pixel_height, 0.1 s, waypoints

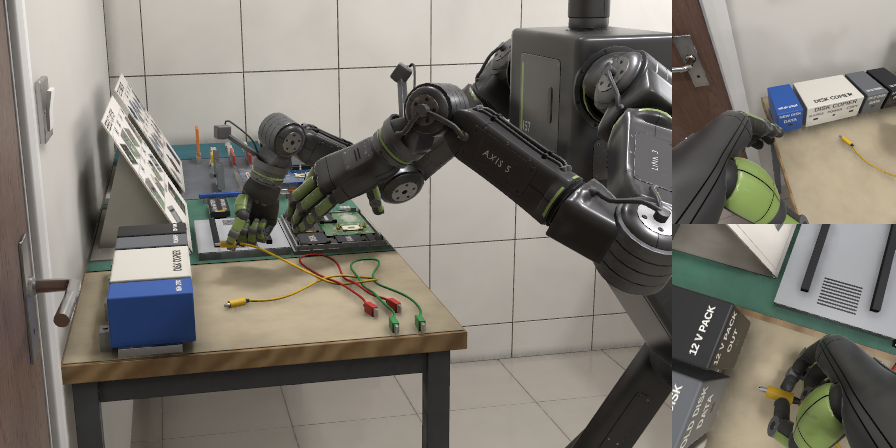R -197 464 1622, -36 74 -57, -13 56 81, 1, tips 18 34 106, 19 56 108, 6 45 62, -10 43 56, -22 42 51. L -5 313 1280, -11 82 56, 98 0 19, 96, tips 15 12 123, 21 -106 124, 4 -106 125, -13 -107 122, -28 -104 102. Base. Camera 515, -1 25 97, 100 2 0

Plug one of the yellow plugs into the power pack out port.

R217252037494505496499t501508496i501493496m500500500r499500500l500500500 L336209202501500500500 B500500500
